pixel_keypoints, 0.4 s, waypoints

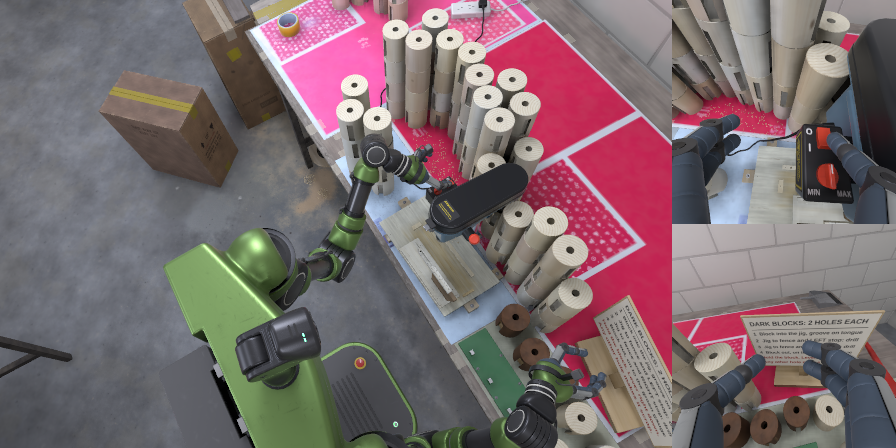R 558 314 1078, 90 -15 41, 33 85 -42, 39, tips 0 -28 146, 12 28 147, -12 28 147. L 293 -157 1422, 70 -7 71, 50 77 -41, 92, tips 0 55 146, 12 -54 147, -12 -54 147. Base. Camera 2319, -13 -40 -91

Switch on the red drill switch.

R711733500741689501758731499t500500500i500500500m500500500 L575420504609439505589401502t500500500i500500500m500500500 B500500500
